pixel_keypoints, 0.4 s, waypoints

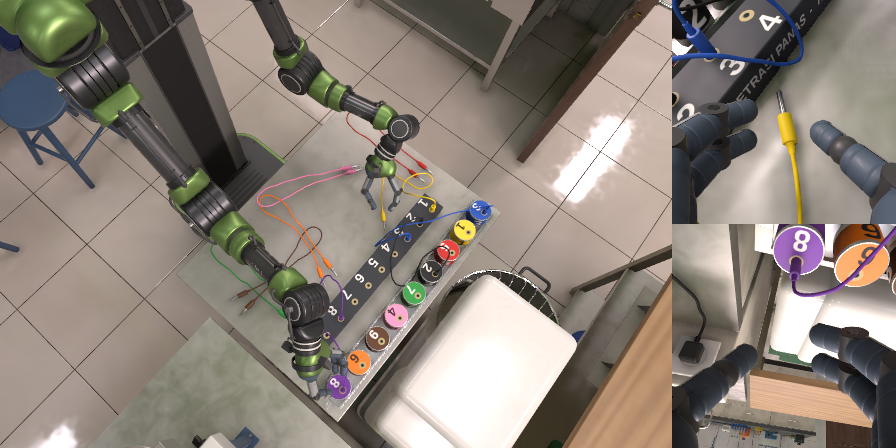R -7 356 1091, 38 63 68, 44 -77 46, 36, tips 0 -27 146, 12 26 147, -12 26 146. L 138 -57 1419, 8 94 32, -94 -4 33, 36, tips 0 27 146, 12 -26 147, -12 -26 147. Base. Camera 1369, 1 -33 -94

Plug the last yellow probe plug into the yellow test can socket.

R474697500t500500500i500500500m500500500 L543415506537473505552473507t500500500i500501500m500500500 B500500500
